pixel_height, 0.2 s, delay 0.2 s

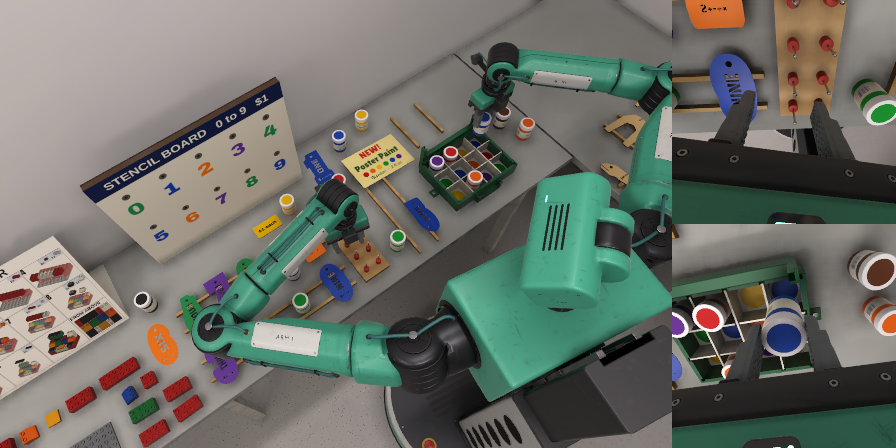R 341 1081 854, 0 100 0, 83 0 57, 40. L -40 1112 498, 7 99 -7, 92 -4 39, 55. Base. Camera 1221, -6 89 45, 100 7 0

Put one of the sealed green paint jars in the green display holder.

R483117140500500500494 L318271108489486498500 B500500500
